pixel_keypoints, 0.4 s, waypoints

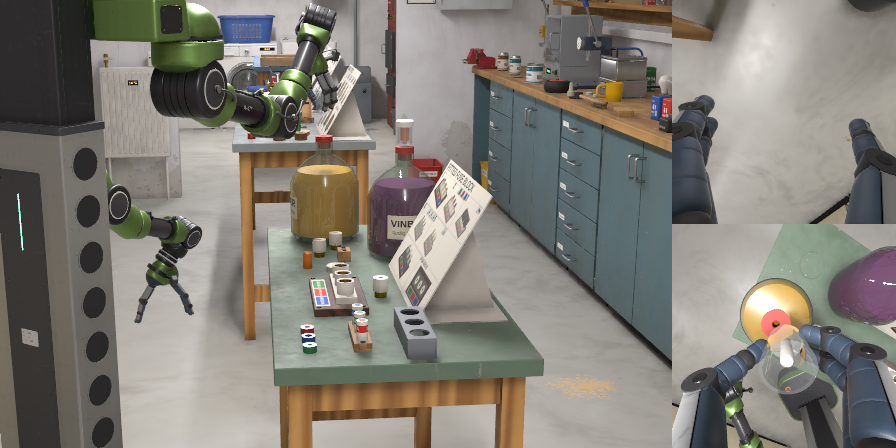R -37 -319 2627, 22 92 32, 61 12 -78, 28, tips 0 -22 144, 12 23 146, -12 23 146. L -480 250 2745, 1 97 24, -87 12 -48, 126, tips 0 75 145, 12 -74 147, -12 -74 147. Base. Camera 1415, -1 -97 -24

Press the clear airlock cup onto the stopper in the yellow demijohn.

R474259504481324502488324507t500530486i500474489m500473489 L326570500 B500500500
